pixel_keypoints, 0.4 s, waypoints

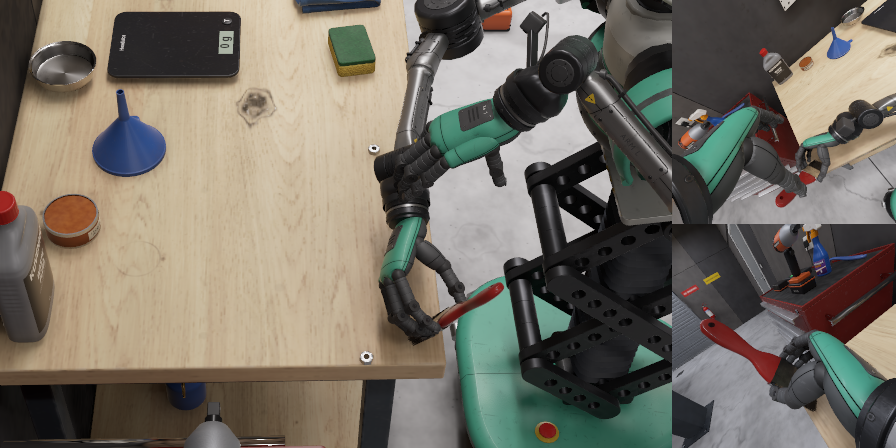R 144 117 1478, 61 79 -9, -70 49 -52, 45, tips 15 17 124, 21 77 126, 4 77 125, -13 77 121, -28 73 109. L 140 -55 1356, -3 65 76, 100 -1 4, 96, tips 15 12 123, 21 -106 124, 4 -106 125, -13 -107 122, -28 -104 102. Camera 1271, 3 -65 -76

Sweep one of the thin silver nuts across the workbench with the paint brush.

R545514503612607500587636506t501532491i499482496m500489498r500496499l500500500 L625323500
